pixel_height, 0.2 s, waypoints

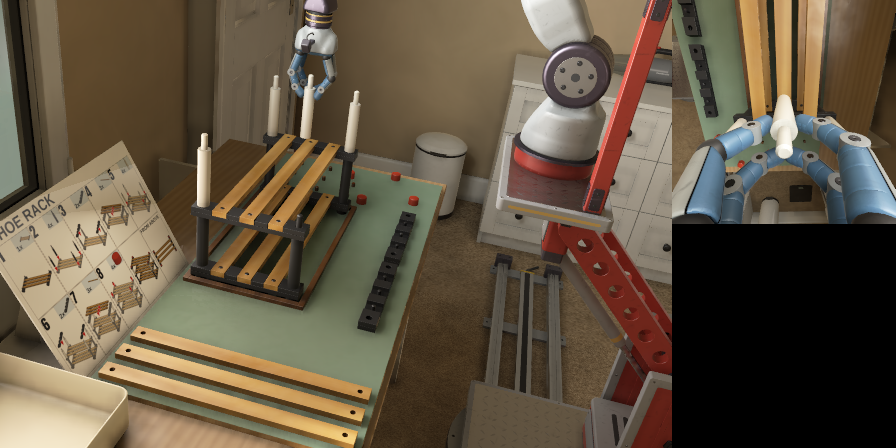R 2 523 1558, 0 100 1, -97 0 25, 20, tips 19 -17 147, 18 18 147, -18 7 143, -18 -6 143. Base. Camera 855, 5 49 87, 99 -11 0

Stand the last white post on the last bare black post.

R311094340499500500485t500509497i500487496m500498499r500502499
